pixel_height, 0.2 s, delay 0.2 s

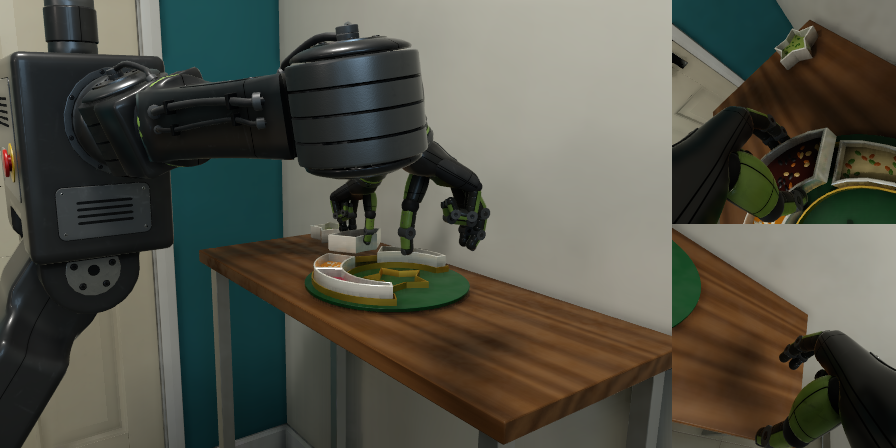R 135 188 775, -1 100 0, 92 1 39, 78, tips 15 0 125, 24 93 126, 7 93 126, -10 41 66, -21 39 60. L 45 282 1221, -1 100 0, 50 0 -87, 50, tips 16 -14 124, 24 -79 126, 6 -80 126, -10 -43 56, -22 -42 51. Base. Camera 360, 0 21 98, 100 0 0

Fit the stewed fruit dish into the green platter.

R438240172500500500499t500500500i500501500m500500500r500500500l500500501 L357238069500500500485t502473494i499513498m500516496r500500500l501501500 B500500500
